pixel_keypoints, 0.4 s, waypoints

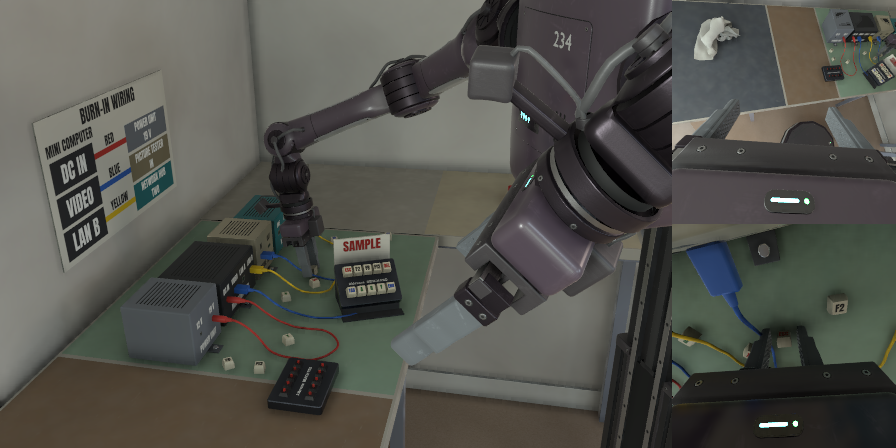R -55 93 1474, 19 92 33, 34 -38 86, 32. L 78 47 480, -51 52 69, 48 -50 72, 110. Base. Camera 687, -3 -92 -40

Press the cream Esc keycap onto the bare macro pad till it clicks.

R462484499472564508475558490 L737460500 B500500500
